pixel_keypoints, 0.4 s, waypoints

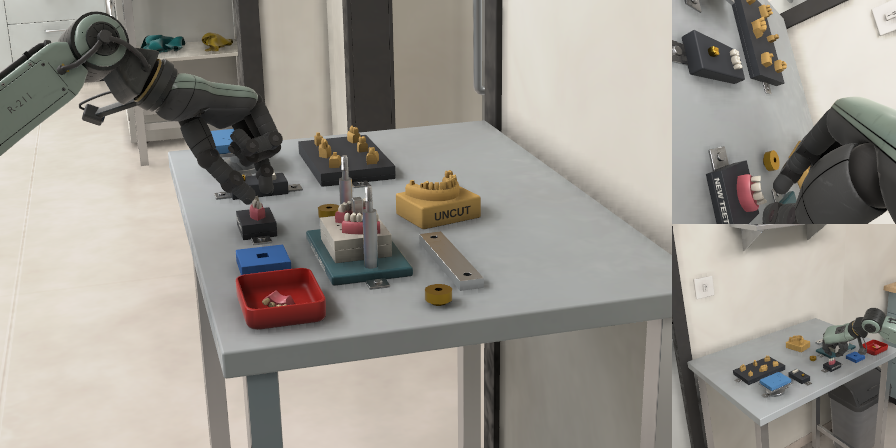R -103 -49 1414, 47 88 4, 69 -40 60, 3, tips 19 40 148, 21 72 150, 8 53 89, -13 49 80. Camera 495, -4 -94 -34

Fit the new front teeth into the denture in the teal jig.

R373336503412466502427454504t500500500i500500500m500500500r500500500
